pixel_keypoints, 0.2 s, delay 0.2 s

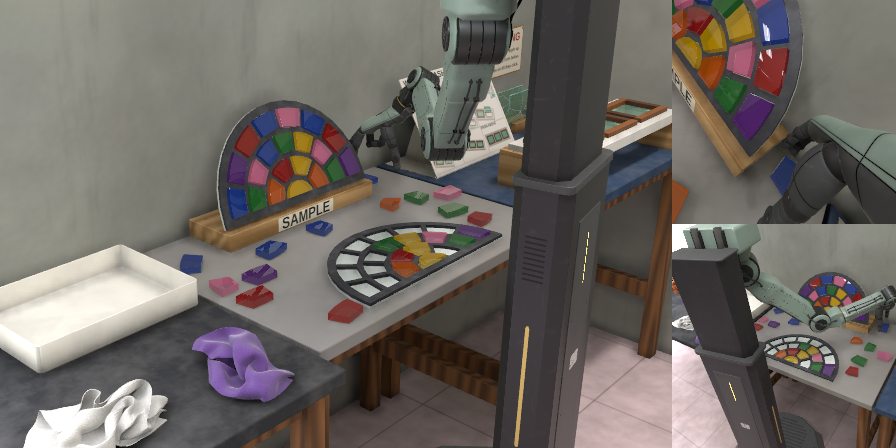R 108 -171 2610, 0 92 38, -93 -15 35, 106, tips 19 -7 149, 31 119 150, 8 118 150, -13 48 79. Base. Camera 927, 1 -92 -39

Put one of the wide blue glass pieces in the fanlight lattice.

R532346517552411517511403517t500500500m500500500r500500500 B500500500
